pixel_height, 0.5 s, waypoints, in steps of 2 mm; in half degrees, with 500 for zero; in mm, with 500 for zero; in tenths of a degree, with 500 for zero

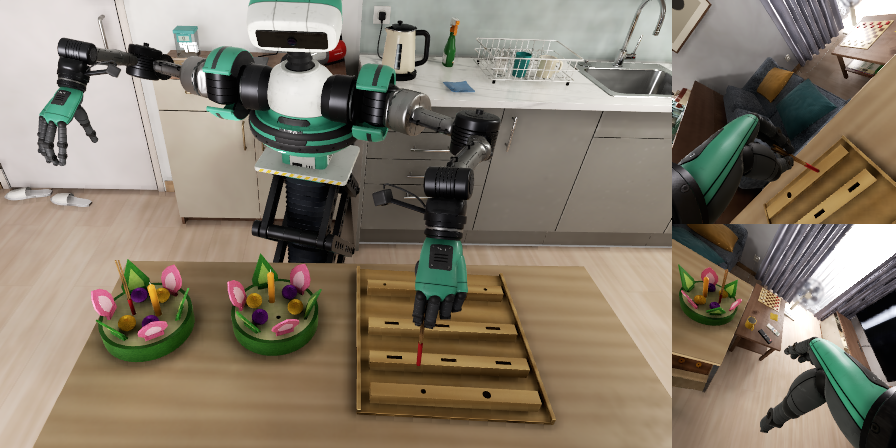R -593 538 988, 0 100 0, -26 0 -97, 96, tips 15 -12 123, 21 106 124, 4 106 125, -13 107 122, -28 104 102. L 165 575 524, 5 100 1, 19 -2 98, 0, tips 15 -39 124, 24 -55 126, 6 -51 125, -10 -41 61, -21 -40 55. Base. Camera 1630, 2 60 80, 100 -3 0

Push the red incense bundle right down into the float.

R077148546 L321267529500536504500t500496499i499504499m501501499r500500500l500500501 B500500500
